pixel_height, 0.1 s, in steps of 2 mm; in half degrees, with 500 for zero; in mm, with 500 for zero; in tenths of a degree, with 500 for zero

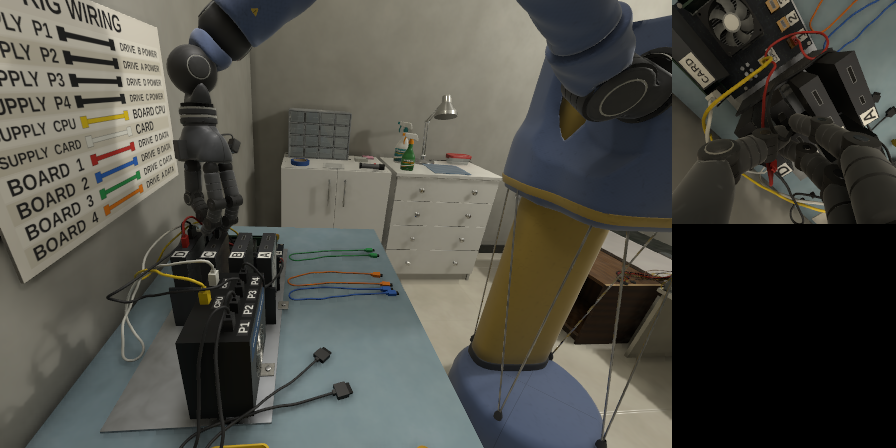R -220 248 523, 8 99 -15, 84 -15 -51, 0, tips 0 -4 175, 15 14 178, -15 3 178. Base. Camera 1231, 3 41 91, 100 -7 0

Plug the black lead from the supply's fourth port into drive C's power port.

R211225488500500500500t500525484i500476489m500478488 B500500500
